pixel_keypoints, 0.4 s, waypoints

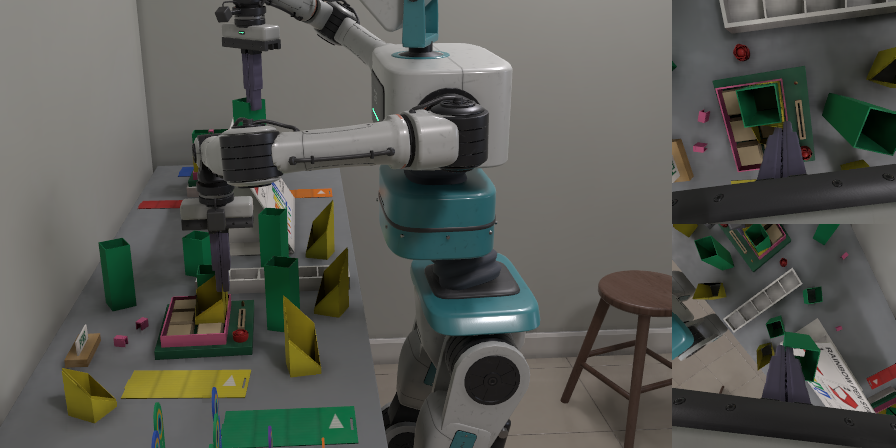R -174 -256 1739, 2 94 34, -76 -21 61, 0. L -214 113 1547, 2 94 33, 100 -5 6, 0. Base. Camera 719, -2 -94 -34

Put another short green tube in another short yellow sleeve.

R415235500420321501416319499 L383507503393595503382596503 B500500500
